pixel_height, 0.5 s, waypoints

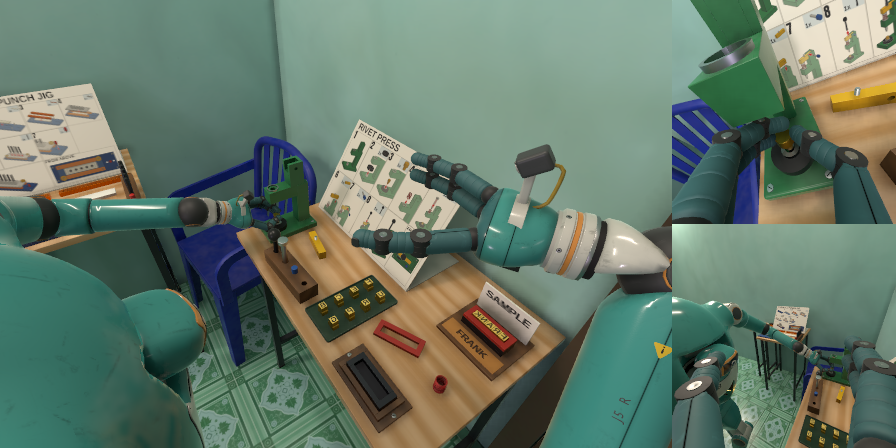R 70 218 309, -85 7 52, 51 -3 86, 126, tips 0 -75 146, 12 74 147, -12 74 147. L -170 603 782, 74 42 52, 38 37 -84, 6, tips 0 15 144, 12 -3 142, -12 -15 146. Base. Camera 670, 0 63 77, 100 0 0

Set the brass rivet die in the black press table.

R398198453 L275214063500500500494t500490496i500499500m500516493 B500500500
